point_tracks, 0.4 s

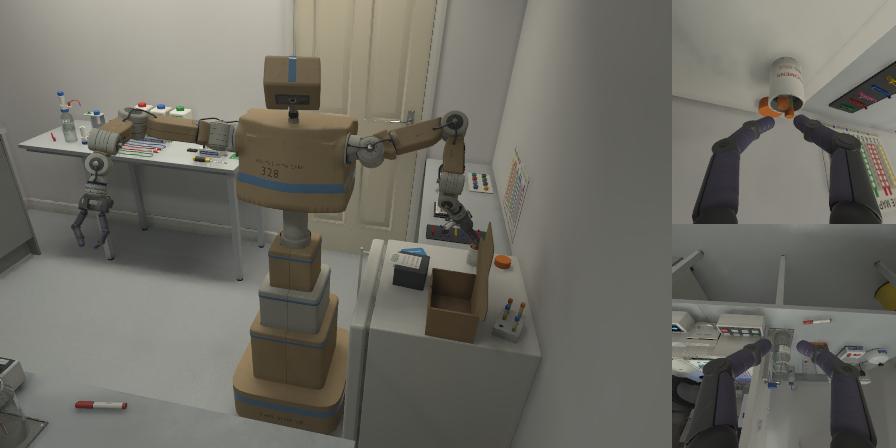R -737 57 1380, -13 99 0, 98 13 -15, 29, tips 0 -23 146, 0 23 146. L 517 59 1720, 55 63 54, -28 -47 84, 21, tips 0 19 146, 0 -19 146. Base. Camera 991, 4 -87 -49
0: (93.4, 202.3, 1.379)
1: (80.7, 241.1, 1.383)
2: (95.5, 243.3, 1.376)
3: (0.000, -0.023, 0.146)
4: (0.000, 0.023, 0.146)
10: (460.8, 218.2, 1.656)
11: (471.0, 236.0, 1.738)
12: (476.9, 241.5, 1.703)
13: (0.000, 0.019, 0.146)
14: (0.000, -0.019, 0.146)
base: (0.000, 0.000, 0.000)

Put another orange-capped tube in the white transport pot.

0: (93.3, 201.6, 1.378)
1: (80.5, 240.4, 1.382)
2: (95.3, 242.7, 1.374)
10: (461.1, 217.1, 1.654)
11: (471.3, 235.0, 1.736)
12: (477.3, 240.5, 1.701)
